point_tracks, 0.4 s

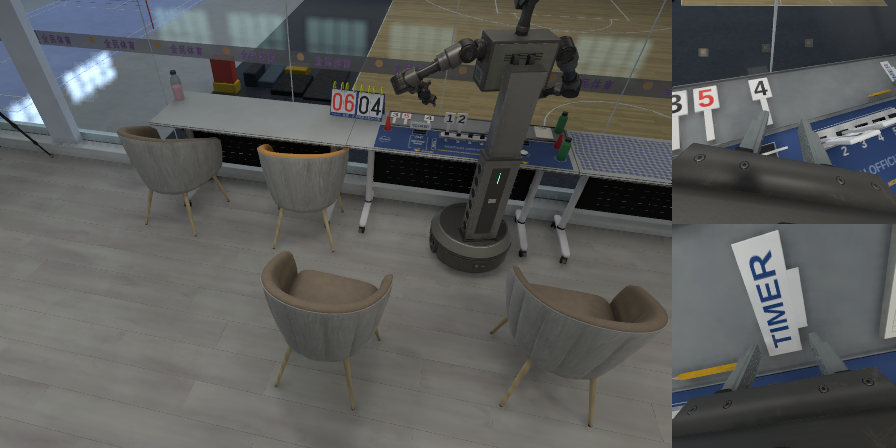R 1230 -632 2927, 1 75 66, 97 15 -17, 68. L 632 -801 2850, 45 17 88, 77 42 -48, 42. Base. Camera 2269, 0 -74 -67
0: (520.0, 114.3, 2.847)
1: (508.4, 129.7, 2.935)
2: (521.9, 131.1, 2.919)
10: (425.3, 94.7, 2.744)
11: (434.2, 103.8, 2.835)
12: (426.0, 101.2, 2.864)
base: (0.000, 0.000, 0.000)

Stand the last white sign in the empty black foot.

0: (519.5, 116.2, 2.856)
1: (507.9, 131.4, 2.943)
2: (521.2, 132.9, 2.928)
10: (425.2, 94.8, 2.744)
11: (434.2, 103.9, 2.835)
12: (426.0, 101.2, 2.864)
